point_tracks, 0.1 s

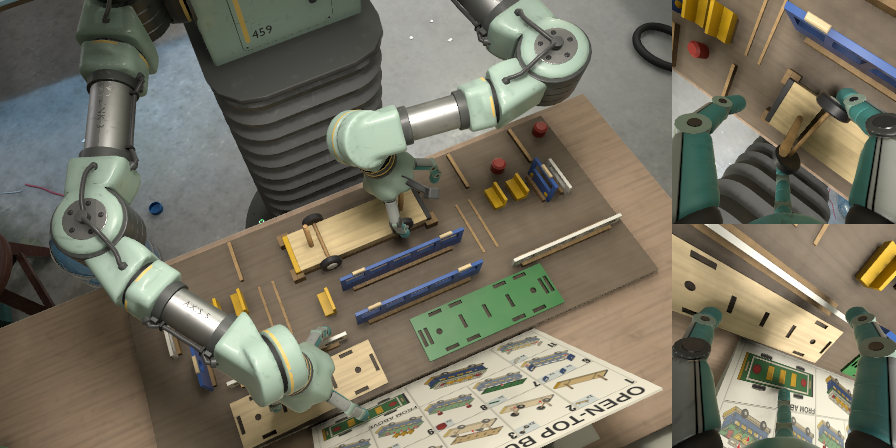R -25 254 816, 22 37 90, 89 -46 -3, 142, tips 0 -82 147, 71 40 147, -71 41 146. L 128 -55 937, 40 28 87, -9 96 -27, 114, tips 0 72 146, 49 -28 147, -58 -36 146. Base. Camera 914, -9 -44 -89
0: (297.8, 374.2, 0.708)
1: (274.6, 405.1, 0.818)
2: (364.5, 359.0, 0.814)
3: (0.000, -0.082, 0.147)
4: (0.071, 0.040, 0.147)
5: (-0.071, 0.041, 0.146)
10: (384.3, 168.2, 0.832)
11: (403.1, 228.1, 0.919)
12: (406.8, 159.0, 0.955)
13: (0.000, 0.072, 0.146)
14: (0.049, -0.028, 0.147)
15: (-0.058, -0.036, 0.146)
base: (0.000, 0.000, 0.000)

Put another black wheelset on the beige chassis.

0: (297.7, 373.9, 0.708)
1: (274.6, 404.8, 0.819)
2: (364.3, 358.8, 0.814)
3: (0.000, -0.078, 0.147)
4: (0.067, 0.038, 0.147)
5: (-0.067, 0.039, 0.146)
10: (384.1, 168.8, 0.834)
11: (403.1, 225.3, 0.922)
12: (406.5, 162.6, 0.955)
13: (0.000, 0.068, 0.147)
14: (0.052, -0.030, 0.147)
15: (-0.055, -0.030, 0.147)
